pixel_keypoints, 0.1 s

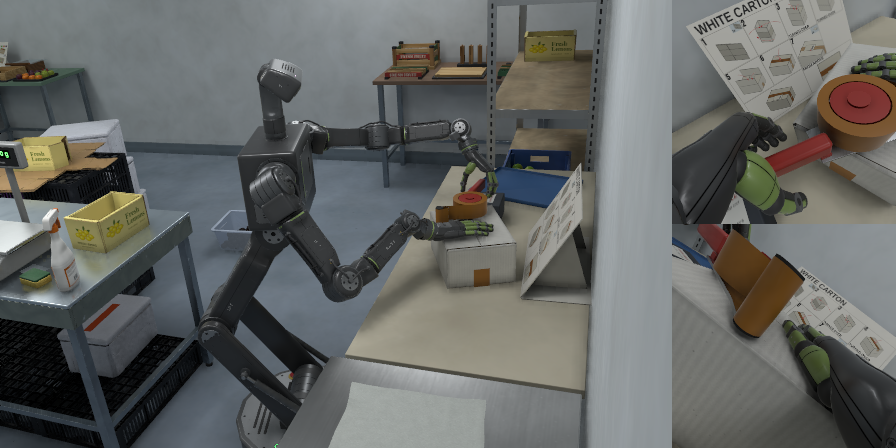R 396 76 2037, 53 71 47, 82 -57 -6, 30, tips 56 104 74, 27 143 97, 4 154 102, -18 145 97, -40 123 85. L 473 -110 2220, -19 97 17, -84 -25 48, 72, tips 15 -3 124, 21 -90 125, 4 -90 125, -13 -91 122, -27 -91 109. Base. Camera 1845, -9 -90 -42

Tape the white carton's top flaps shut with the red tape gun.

R609499503620546502631536503t499500500i501497503m501496505r502496504l500499501 L647403496623446503650461503t500500500i500500500m500500500r500501500l500499500 B500500500
